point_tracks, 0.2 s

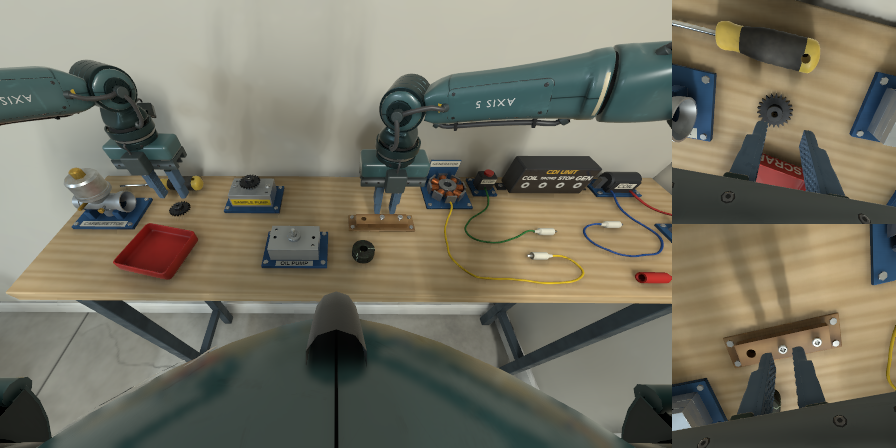R 98 -35 528, 0 64 76, 100 0 0, 19. L -341 -68 547, 1 65 76, 100 1 -1, 34. Base. Head 0 50. Camera 1336, 0 -64 -77
0: (394.1, 155.5, 0.436)
1: (374.1, 205.7, 0.528)
2: (393.6, 205.8, 0.528)
10: (138.0, 138.8, 0.456)
11: (184.1, 190.3, 0.547)
12: (158.4, 190.1, 0.548)
base: (0.000, 0.000, 0.000)
head: (0.001, 0.872)

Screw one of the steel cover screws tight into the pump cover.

0: (392.2, 164.0, 0.450)
1: (372.9, 211.5, 0.541)
2: (391.9, 211.5, 0.541)
10: (138.1, 138.7, 0.456)
11: (184.1, 190.3, 0.547)
12: (158.4, 190.1, 0.548)
